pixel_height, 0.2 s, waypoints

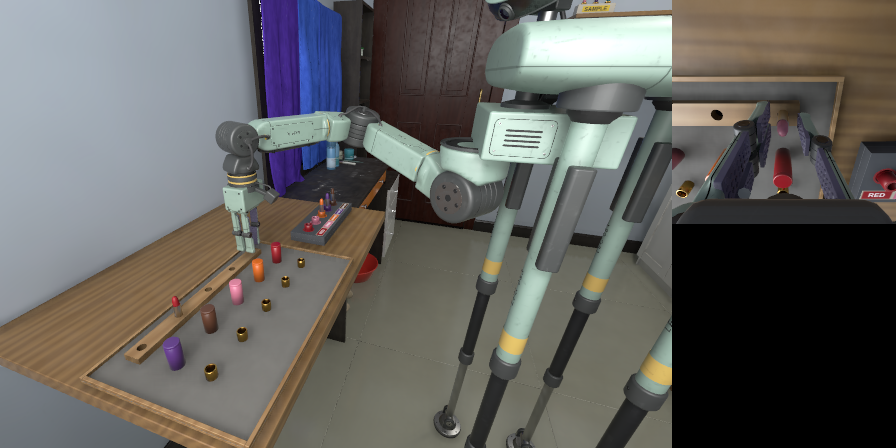R -207 369 673, 0 100 0, 33 0 94, 30. Base. Camera 419, 0 43 90, 100 -1 0

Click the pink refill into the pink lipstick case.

R250243041500500502500 B500500500
